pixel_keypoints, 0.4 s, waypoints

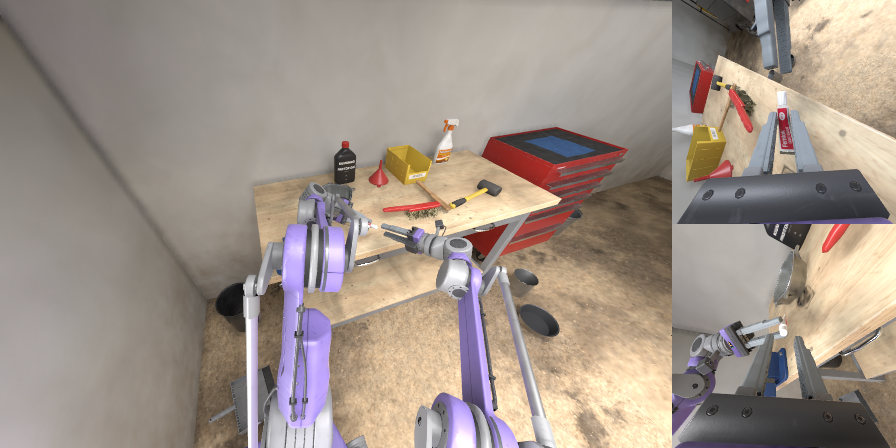R 177 23 788, -68 -25 69, 37 70 61, 30. L 115 0 836, 79 37 49, -39 92 -5, 19. Camera 667, 0 -75 -66

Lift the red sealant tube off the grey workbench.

R579522502546500502549514502 L505480500529504500531493500
